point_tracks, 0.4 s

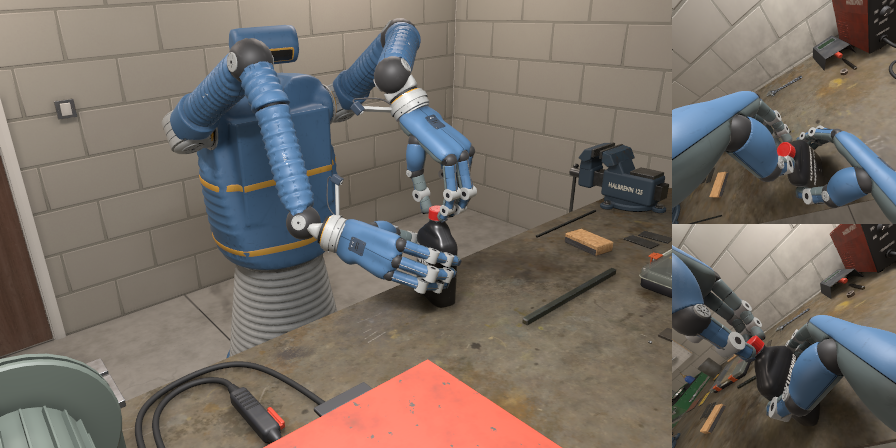R 228 65 1309, 90 15 40, 33 35 -88, 110, tips 26 8 198, 36 143 200, 6 144 200, -22 142 193. L 227 -39 1268, 7 92 40, -70 -24 67, 29, tips 27 -48 197, 42 -103 199, 11 -102 199, -19 -65 97. Camera 1594, -5 -92 -38
0: (388.4, 243.7, 1.260)
1: (420.1, 240.3, 1.365)
2: (447.3, 262.5, 1.252)
3: (0.026, 0.008, 0.198)
4: (0.036, 0.143, 0.200)
5: (0.006, 0.144, 0.200)
6: (-0.022, 0.142, 0.193)
10: (435.9, 154.2, 1.220)
11: (427.1, 203.4, 1.284)
12: (444.8, 208.1, 1.251)
13: (0.027, -0.048, 0.197)
14: (0.042, -0.103, 0.199)
15: (0.011, -0.102, 0.199)
16: (-0.019, -0.065, 0.097)

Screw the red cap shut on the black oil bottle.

0: (388.1, 243.3, 1.259)
1: (421.3, 241.1, 1.358)
2: (445.3, 260.5, 1.257)
3: (0.029, 0.035, 0.197)
4: (0.037, 0.129, 0.200)
5: (0.007, 0.134, 0.198)
6: (-0.022, 0.138, 0.193)
10: (437.2, 153.7, 1.222)
11: (434.1, 203.0, 1.283)
12: (438.3, 208.2, 1.252)
13: (0.029, -0.072, 0.190)
14: (0.040, -0.091, 0.196)
15: (0.011, -0.091, 0.195)
16: (-0.019, -0.067, 0.091)
